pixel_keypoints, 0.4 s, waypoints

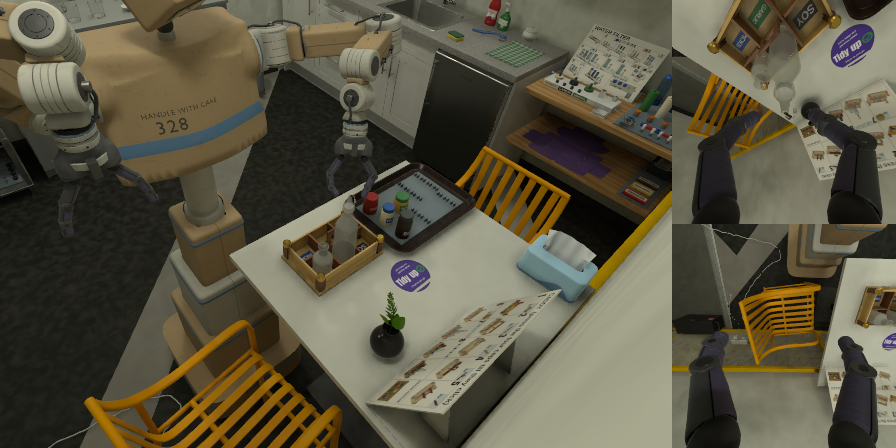R -398 -22 739, -6 69 72, 77 -43 48, 126, tips 0 -74 146, 0 74 147. L 36 -82 1069, -6 91 40, 100 5 4, 57, tips 0 37 146, 0 -36 146. Base. Camera 1947, 6 -69 -72

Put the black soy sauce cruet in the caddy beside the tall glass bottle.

R253397501i500500500 L548376571556439583526432591t500500500i500499500 B500500500
